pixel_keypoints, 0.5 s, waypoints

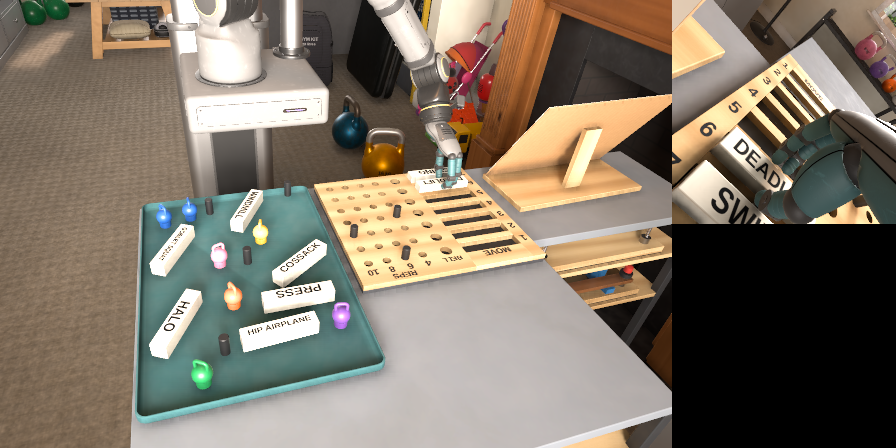R 224 -95 1004, -5 81 58, 29 57 -77, 27, tips 13 20 104, 18 59 105, 3 60 105. Base. Camera 548, 5 -80 -60

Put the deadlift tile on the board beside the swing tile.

R614340486598413489609432484t500496500i500503500m500503500 B500500500
